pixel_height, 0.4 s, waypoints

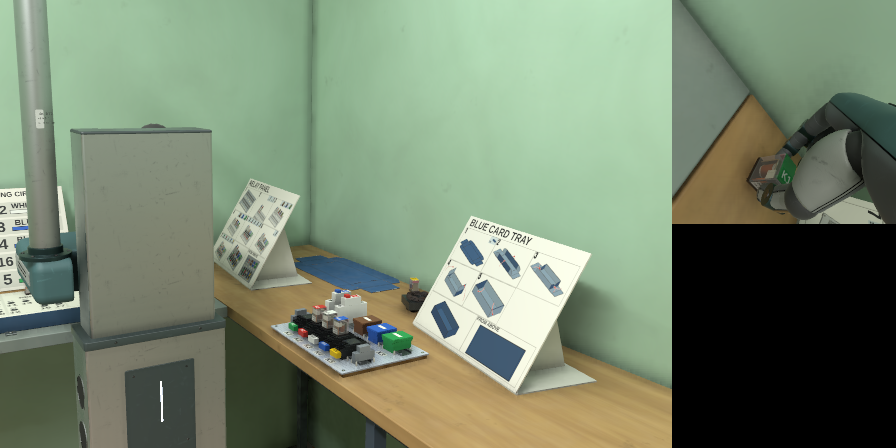R -477 523 2163, 28 95 14, -43 -1 90, 14, tips 15 26 124, 15 66 125, 7 44 71. Base. Camera 556, 0 19 98, 100 -2 0

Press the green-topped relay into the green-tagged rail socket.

R185254030493522517496t501503500i500498500m500500500 B500500500
